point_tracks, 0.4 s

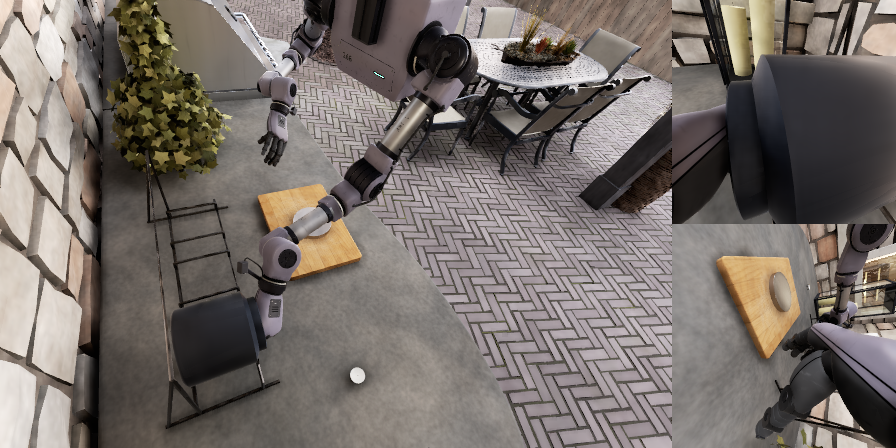R -246 -257 1130, -66 65 38, 47 75 -47, 96, tips 15 -13 123, 26 106 124, 5 106 125, -16 106 122, -40 102 103. L -227 267 742, -69 61 38, -39 -77 51, 22, tips 16 -18 124, 22 -66 126, 5 -45 63, -12 -43 55, -28 -40 51. Base. Camera 1766, 15 -65 -75
0: (285.9, 124.7, 1.085)
1: (259.8, 140.5, 1.157)
2: (271.9, 161.4, 1.103)
3: (0.015, -0.013, 0.123)
4: (0.026, 0.106, 0.124)
5: (0.005, 0.106, 0.125)
6: (-0.016, 0.106, 0.122)
7: (-0.040, 0.102, 0.103)
10: (269.2, 311.6, 0.697)
11: (235.5, 329.1, 0.753)
12: (239.7, 346.1, 0.732)
13: (0.016, -0.018, 0.124)
14: (0.022, -0.066, 0.126)
15: (0.005, -0.045, 0.063)
16: (-0.012, -0.043, 0.055)
17: (-0.028, -0.040, 0.051)
base: (0.000, 0.000, 0.000)

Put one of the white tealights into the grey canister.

3: (0.016, -0.013, 0.123)
4: (0.026, 0.105, 0.124)
10: (270.8, 311.1, 0.697)
11: (236.9, 328.1, 0.755)
12: (241.4, 346.2, 0.732)
13: (0.016, -0.017, 0.124)
14: (0.022, -0.068, 0.126)
